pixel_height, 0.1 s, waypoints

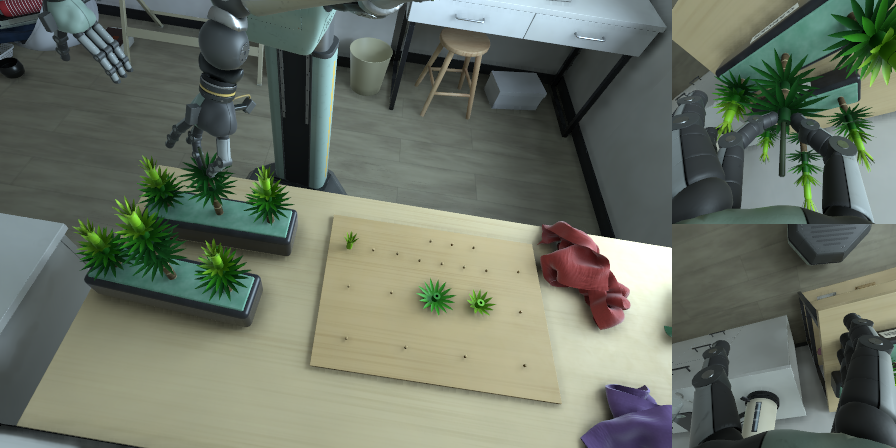R -514 553 772, 0 100 0, 95 0 -32, 126, tips 0 -75 145, 23 74 147, 0 74 147, -23 74 147. L -210 568 495, -26 92 -29, 73 -1 -68, 11, tips 0 16 145, 23 -88 140, 0 -13 147, -23 -88 140. Base. Camera 805, 7 84 55, 100 -8 0

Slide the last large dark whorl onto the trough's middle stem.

R091061252500500500500t500500500i500500500m500500500r500500500 L206163241500499500503t500502500i500500500m500499500r500500501 B500500500
